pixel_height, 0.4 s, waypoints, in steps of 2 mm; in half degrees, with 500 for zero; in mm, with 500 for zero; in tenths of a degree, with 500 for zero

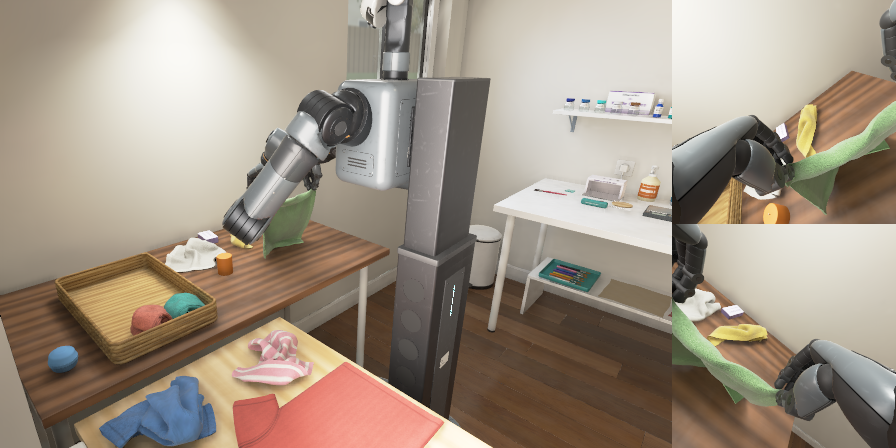R -78 418 1460, 0 100 -1, -76 0 65, 0, tips 15 42 121, 24 57 124, 6 59 124, -13 53 121. L -226 414 1310, 0 100 0, 74 0 -67, 1, tips 18 -41 122, 25 -59 125, 6 -58 124, -13 -53 121. Base. Camera 1378, 1 36 93, 100 -2 0

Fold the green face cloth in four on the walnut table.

R316192471500500500500t504512496i499492497m500495498r500500500 L268203473500500499499t501485494i499512496m500505498r500500500 B500500500
